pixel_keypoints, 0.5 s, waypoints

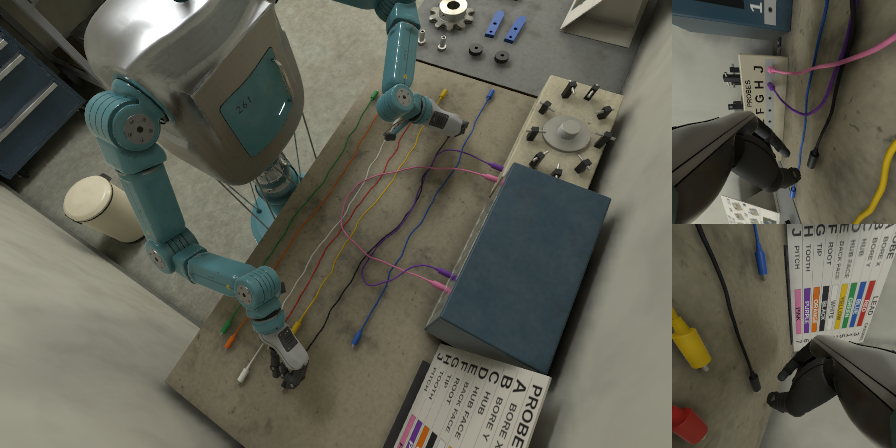R -112 331 721, -27 84 46, 82 46 -35, 11, tips 15 28 124, 16 65 125, 7 44 74. L 316 -269 904, 52 -27 81, -81 -48 35, 10, tips 15 -29 124, 15 -65 126, 6 -44 74. Base. Camera 821, -13 -37 -92

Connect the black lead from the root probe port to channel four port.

R464672553447718550460734548t500500500i500501500m500500500 L601368546607360542619368539t500500501i500500500m500500500 B500500500
